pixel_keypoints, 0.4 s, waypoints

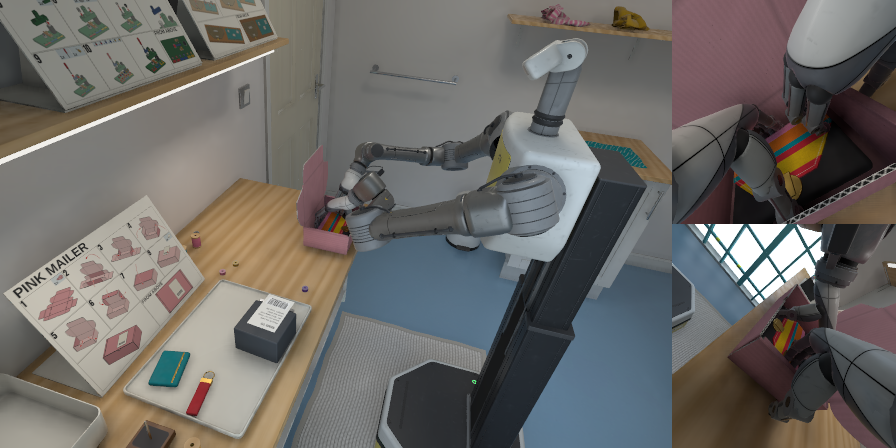R 24 -65 1581, -38 74 55, -29 47 -83, 56, tips 13 15 134, 25 86 135, 6 87 135, -11 87 131. L -2 8 1499, -9 83 55, 96 21 -17, 104, tips 8 15 129, 26 -117 133, 7 -114 135, -11 -116 130. Base. Camera 851, 7 -83 -55

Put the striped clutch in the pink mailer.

R517441503508470507503485502t500500500i503504502r500500500 L503443483516491483484481484t499510495i499493495m499494496r500497499 B500500500
